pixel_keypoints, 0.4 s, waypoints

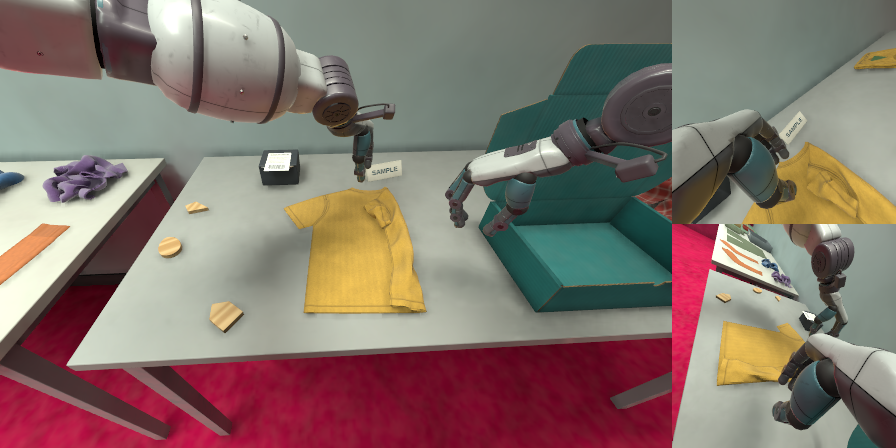R 261 -4 489, 1 75 66, -82 -37 43, 30, tips 21 33 154, 29 83 155, 6 83 155. L 69 -143 676, 14 73 67, -23 69 -69, 38, tips 21 -29 153, 30 -87 155, 6 -88 155. Base. Head -5 42. Camera 490, 0 -74 -67

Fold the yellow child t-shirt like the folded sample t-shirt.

R664409500650502503626489498t500500500i500500500m500500500 L528350522524427521534409519t500501500i500499500m500499500 B500500500 E499499
